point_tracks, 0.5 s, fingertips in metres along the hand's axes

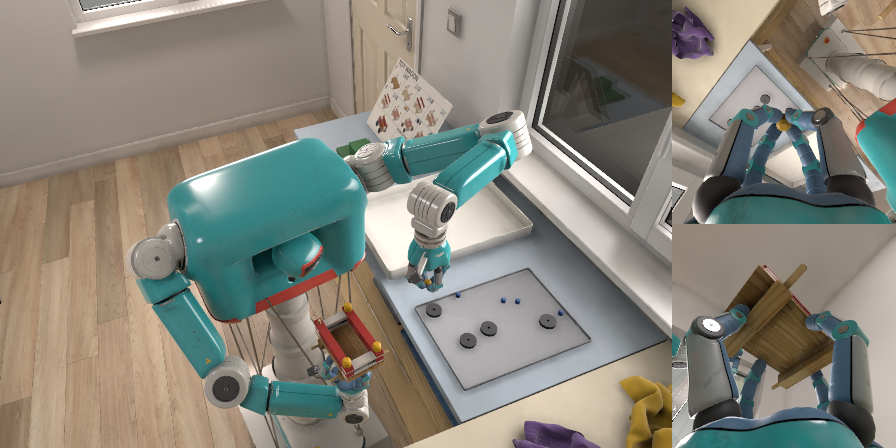R 26 256 1046, -7 -73 -68, 48 57 -67, 93, tips 0 -53 123, 39 0 123, 0 53 123, -41 0 124. L 190 121 1080, 8 73 67, -93 31 -22, 10, tips 0 11 122, 12 0 122, 0 -12 122, -11 0 122. Base. Camera 1203, -6 -73 -68
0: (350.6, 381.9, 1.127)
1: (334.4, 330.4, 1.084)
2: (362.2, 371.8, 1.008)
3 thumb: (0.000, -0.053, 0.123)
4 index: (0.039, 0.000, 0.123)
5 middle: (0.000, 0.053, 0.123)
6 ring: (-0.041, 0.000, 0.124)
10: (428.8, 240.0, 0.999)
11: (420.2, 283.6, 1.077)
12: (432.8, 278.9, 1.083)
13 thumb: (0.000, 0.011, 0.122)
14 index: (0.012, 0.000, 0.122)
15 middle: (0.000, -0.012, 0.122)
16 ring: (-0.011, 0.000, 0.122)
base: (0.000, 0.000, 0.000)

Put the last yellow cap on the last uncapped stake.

0: (350.6, 381.7, 1.127)
1: (336.0, 332.8, 1.079)
2: (360.2, 368.7, 1.013)
3 thumb: (0.000, -0.014, 0.115)
4 index: (-0.010, 0.006, 0.092)
5 middle: (-0.001, -0.001, 0.102)
6 ring: (0.009, 0.006, 0.094)
10: (360.2, 243.6, 0.947)
11: (357.9, 287.0, 1.028)
12: (368.1, 286.7, 1.026)
13 thumb: (0.000, 0.001, 0.116)
14 index: (-0.005, 0.000, 0.112)
15 middle: (0.000, 0.004, 0.113)
16 ring: (0.006, 0.000, 0.112)
